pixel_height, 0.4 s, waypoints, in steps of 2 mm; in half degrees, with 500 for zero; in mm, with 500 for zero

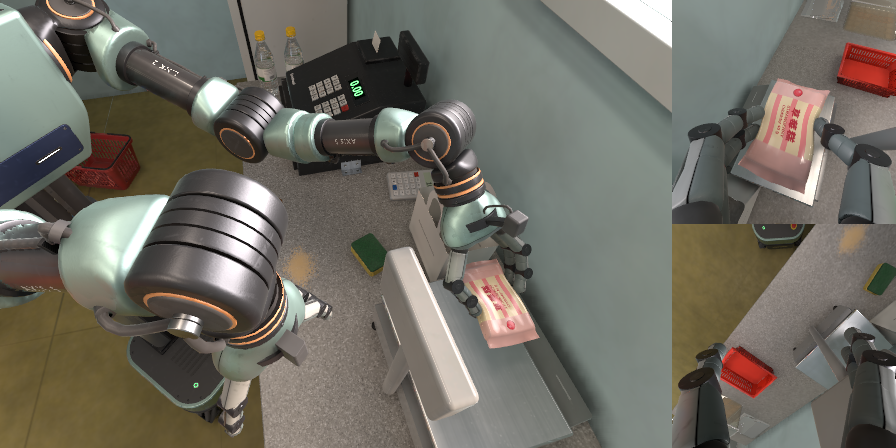R -71 404 98, 0 100 0, 55 0 84, 126, tips 0 -75 146, 12 74 147, -12 74 147. L 215 465 205, 39 72 -57, -85 6 -52, 55, tips 0 41 146, 12 -29 147, -12 -33 147. Camera 1698, -2 82 57, 100 2 0

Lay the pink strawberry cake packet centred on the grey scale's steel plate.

R278358647500500500500 L504303620498500498497t500498500i500500500m500503500
